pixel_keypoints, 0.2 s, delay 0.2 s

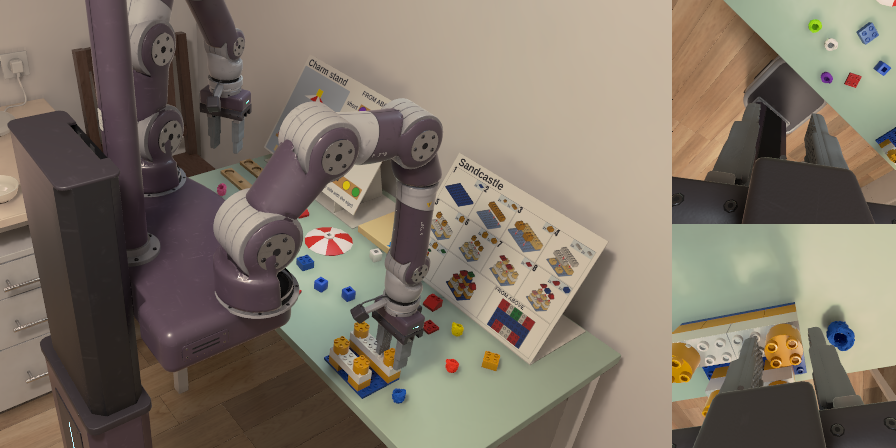R 109 256 1407, -8 83 55, 59 49 -64, 42. L -234 -172 1530, -7 82 57, 94 24 -23, 41. Base. Camera 1057, 7 -83 -56

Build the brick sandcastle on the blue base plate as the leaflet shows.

R587590488571647491586677486 L388301500403383500377374500 B500500500
